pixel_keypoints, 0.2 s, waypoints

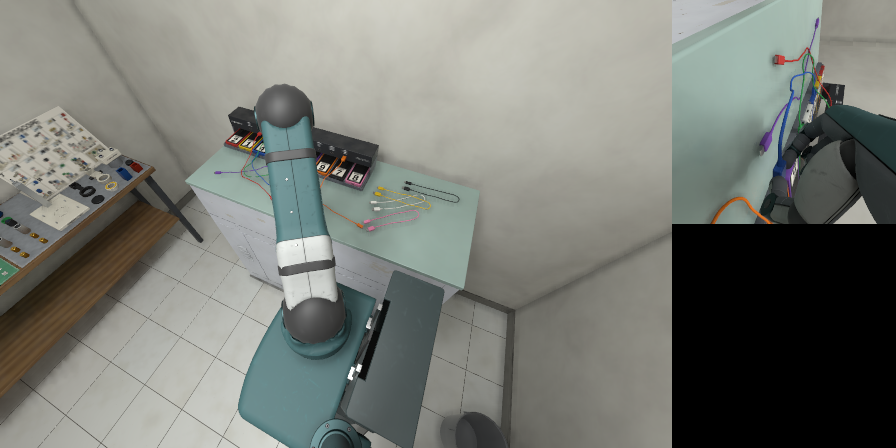R -113 -124 989, 43 -13 89, -82 -47 33, 4, tips 18 32 107, 19 59 108, 7 44 63. Base. Head -66 55. Camera 784, 0 -57 -82

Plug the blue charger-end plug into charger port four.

R448440515467442516464440512t501509495i501492496m500500500 B500500500
